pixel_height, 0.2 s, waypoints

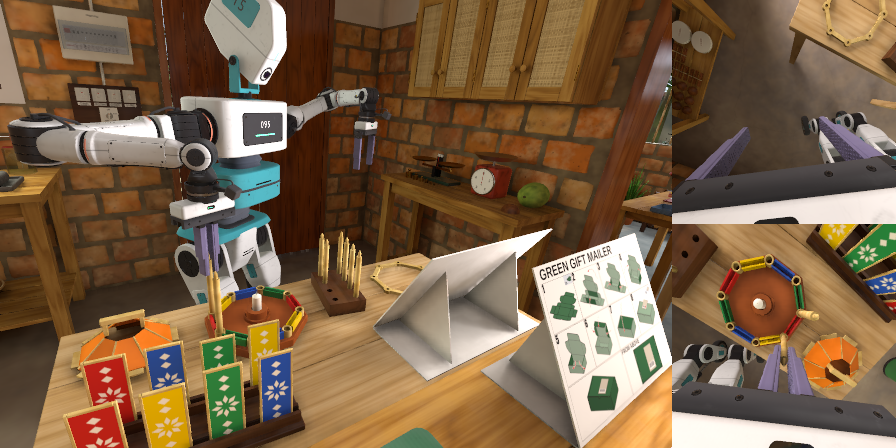R -271 379 685, 0 100 0, -56 0 -83, 13. L 124 238 1358, 0 100 0, -44 0 -90, 128. Base. Camera 538, 2 35 94, 100 -6 0

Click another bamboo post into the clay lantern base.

R208269154500500500487 B500500500
